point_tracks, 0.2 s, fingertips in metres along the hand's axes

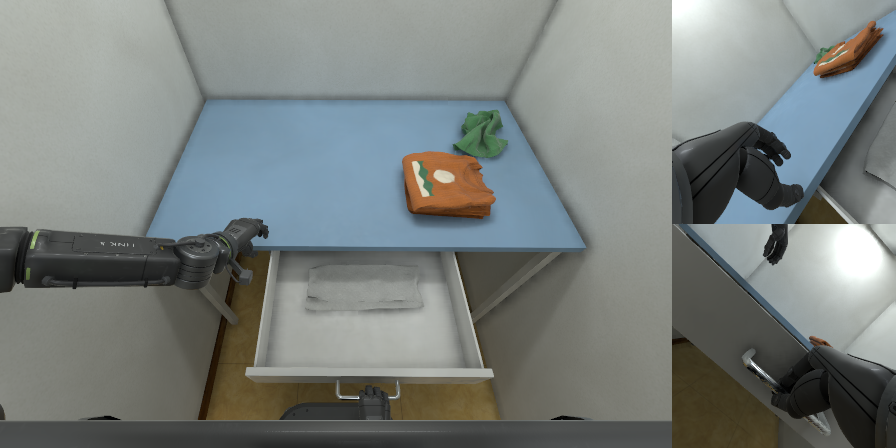R 65 397 685, 0 9 100, 0 -100 9, 0, tips 13 34 104, 18 43 106, 4 40 104, -10 43 102, -23 47 92. L -179 45 688, 9 36 93, -33 89 -32, 33, tips 13 -16 105, 18 -62 105, 3 -62 105, -11 -62 102, -24 -63 92. Base. Head 0 54. Camera 1499, 0 -58 -82
0: (369.3, 425.7, 0.566)
1: (363.3, 399.7, 0.684)
2: (363.2, 390.6, 0.686)
3 thumb: (0.013, 0.034, 0.104)
4 index: (0.018, 0.043, 0.106)
5 middle: (0.004, 0.040, 0.104)
6 ring: (-0.010, 0.043, 0.102)
7 little: (-0.023, 0.047, 0.092)
10: (237.5, 223.9, 0.577)
11: (253.2, 253.2, 0.680)
12: (262.5, 232.4, 0.697)
13 thumb: (0.013, -0.016, 0.105)
14 index: (0.018, -0.062, 0.105)
15 middle: (0.003, -0.062, 0.105)
16 ring: (-0.011, -0.062, 0.102)
17 little: (-0.024, -0.063, 0.092)
base: (0.000, 0.000, 0.000)
head: (0.000, 0.951)

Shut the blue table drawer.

0: (369.1, 426.3, 0.565)
1: (363.2, 400.0, 0.684)
2: (363.1, 390.9, 0.685)
3 thumb: (0.018, 0.065, 0.086)
4 index: (0.016, 0.023, 0.096)
5 middle: (0.004, 0.034, 0.100)
6 ring: (-0.010, 0.039, 0.101)
7 little: (-0.023, 0.046, 0.092)
10: (237.4, 224.1, 0.576)
11: (253.1, 253.4, 0.679)
12: (262.5, 232.4, 0.696)
13 thumb: (0.013, -0.016, 0.104)
17 little: (-0.023, -0.063, 0.092)
